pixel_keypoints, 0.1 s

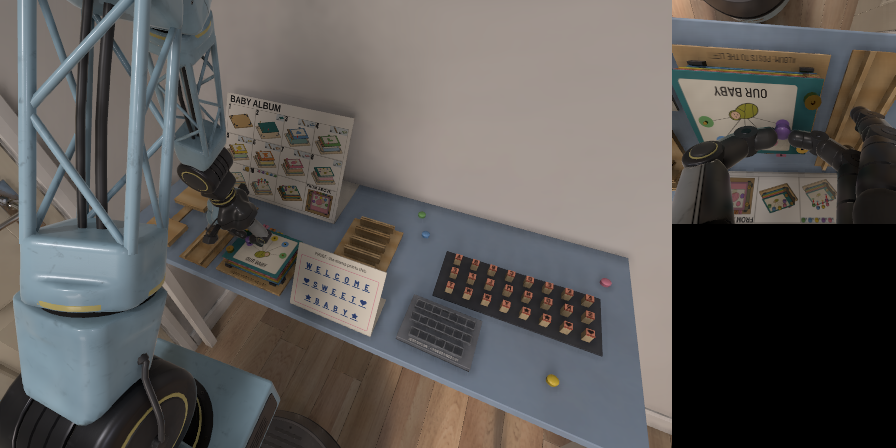R -232 38 914, 10 55 83, -90 -30 30, 12, tips 0 -20 159, 30 95 176, 0 15 160, -30 95 176. Base. Camera 1540, -4 -68 -73

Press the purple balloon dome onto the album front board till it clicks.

R397483499415523501409520497t500517490i500500500m500475484r500500500 B500500500
